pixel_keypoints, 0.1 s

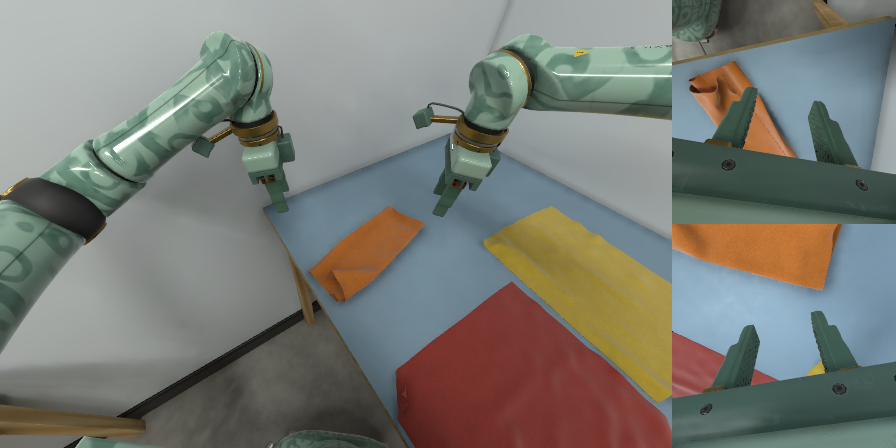R 199 -47 470, -9 65 75, 28 -71 65, 51. L -103 -54 474, 13 67 73, -12 -72 69, 50. Base. Head 6 49. Camera 1288, 0 -66 -75

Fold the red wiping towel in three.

R639378483608484484603446487 L423365507446435507440471510 B500500500 E500500
